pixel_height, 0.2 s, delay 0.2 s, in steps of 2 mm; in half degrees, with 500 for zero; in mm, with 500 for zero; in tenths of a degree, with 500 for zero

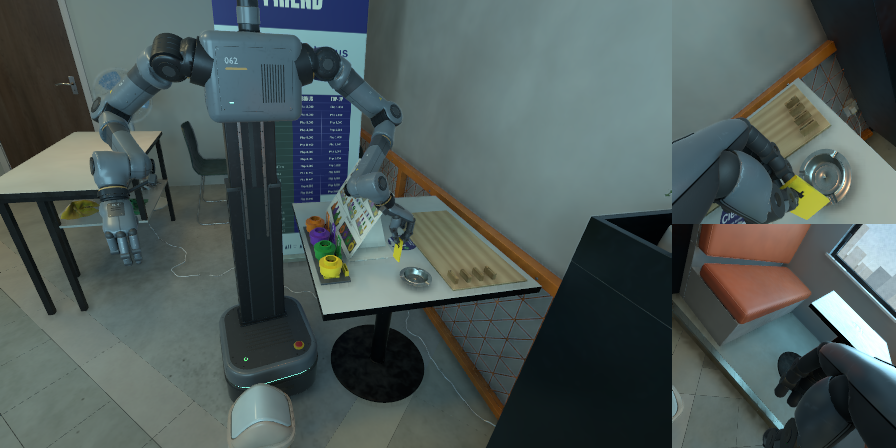R -480 494 710, -2 100 0, 45 1 -89, 34, tips 17 22 123, 26 72 125, 6 72 124, -13 40 67. L 238 568 960, 2 100 0, -96 2 -27, 0, tips 17 -37 123, 24 -54 124, 6 -53 124, -13 -42 57. Base. Camera 1484, 2 48 88, 100 -5 0

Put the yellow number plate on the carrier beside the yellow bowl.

R133253495500500500501t500500500i500500500r500500500 L370239450500505500500t501492497i500505498m500503498r500501500 B500500500
